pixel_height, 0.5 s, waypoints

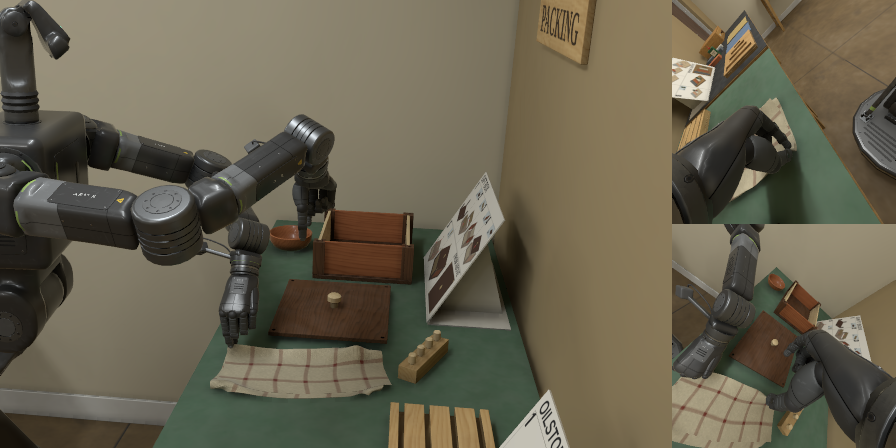R -44 474 1383, 0 100 0, 10 0 100, 46, tips 15 5 124, 15 88 125, 6 43 74, -10 40 66, -22 39 60. L -192 733 1391, 0 100 1, 9 -1 100, 0, tips 13 -39 123, 17 -52 124, 6 -45 63, -10 -43 56, -22 -42 51. Base. Camera 766, 1 32 95, 100 -3 0

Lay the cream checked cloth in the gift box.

R305225292500500500499t500500500i500500500m500500500l500500500 L250342032500500500500t504486495i502512495m500500500r500500500l501501500 B464507500
